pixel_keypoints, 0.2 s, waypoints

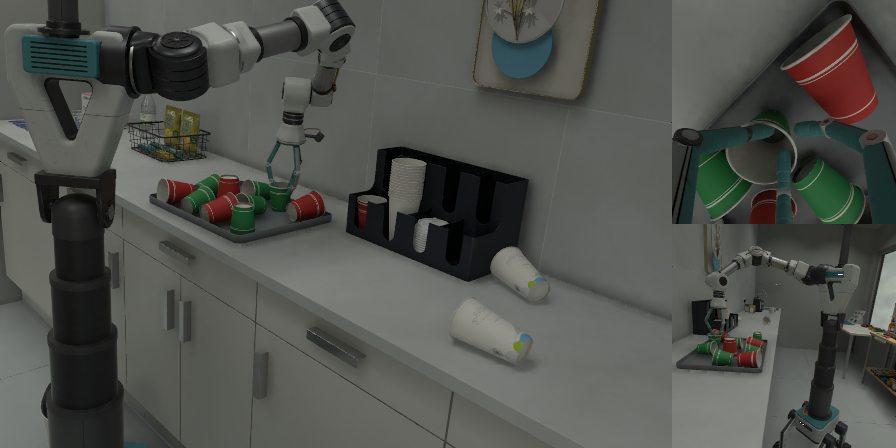R -149 -102 1922, -13 92 38, -47 28 -84, 25, tips 0 -19 199, 16 9 199, -16 9 199. Base. Camera 1486, 8 -95 -31

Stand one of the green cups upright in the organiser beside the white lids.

R453389500452445498446449502t500504500i496498500m504498500 B500500500
